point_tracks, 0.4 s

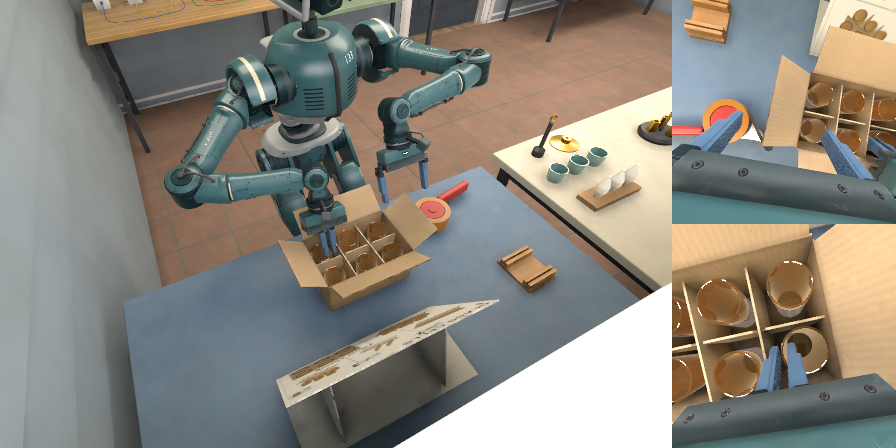R -17 68 1019, 16 88 45, -90 32 -31, 11. L 181 -86 1005, 21 89 42, -90 34 -28, 110. Base. Camera 891, -2 -67 -74
0: (320.5, 208.2, 0.965)
1: (333.7, 246.7, 1.024)
2: (323.3, 250.7, 1.014)
10: (398.0, 145.6, 0.955)
11: (382.8, 198.1, 0.987)
12: (425.0, 182.4, 1.023)
base: (0.000, 0.000, 0.000)

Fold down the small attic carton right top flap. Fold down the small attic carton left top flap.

0: (315.7, 196.6, 0.926)
1: (331.0, 236.8, 0.986)
2: (320.5, 241.3, 0.975)
10: (397.9, 145.6, 0.955)
11: (382.8, 198.0, 0.987)
12: (425.0, 182.4, 1.023)
